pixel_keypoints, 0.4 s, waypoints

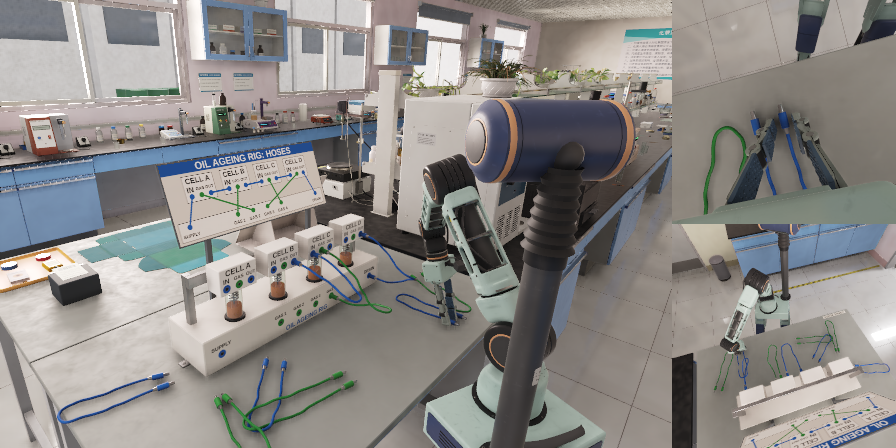R 343 279 1295, 21 97 14, -66 25 -71, 30. Base. Camera 727, 2 -94 -34

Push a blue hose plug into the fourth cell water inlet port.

R604581501612634493609639509 B500500500
